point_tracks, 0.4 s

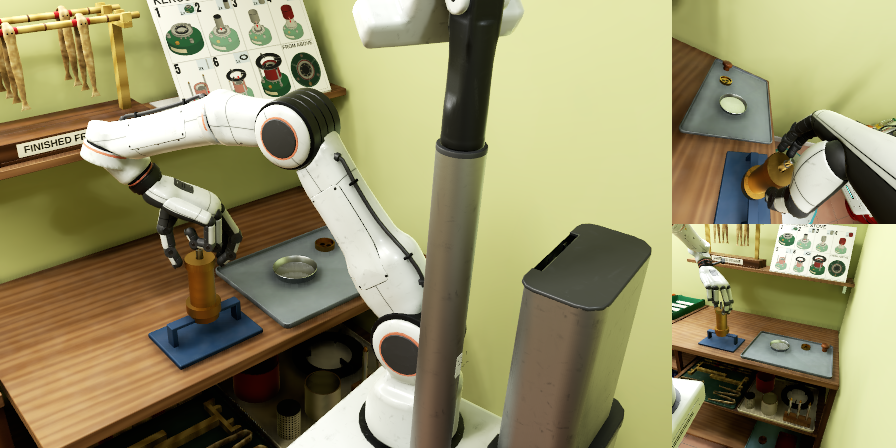R -273 65 1409, 1 89 46, 98 -9 17, 66, tips 22 22 177, 33 110 178, 9 110 178, -14 57 94, -30 56 85. Base. Camera 923, 2 -88 -47
0: (192.5, 201.6, 1.353)
1: (176.6, 257.8, 1.402)
2: (220.2, 253.5, 1.416)
3: (0.022, 0.022, 0.177)
4: (0.033, 0.110, 0.178)
5: (0.009, 0.110, 0.178)
6: (-0.014, 0.057, 0.094)
7: (-0.030, 0.056, 0.085)
base: (0.000, 0.000, 0.000)

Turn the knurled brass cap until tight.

0: (192.3, 201.5, 1.351)
1: (181.9, 264.1, 1.379)
2: (214.4, 246.3, 1.438)
4: (0.033, 0.109, 0.178)
7: (-0.030, 0.056, 0.084)
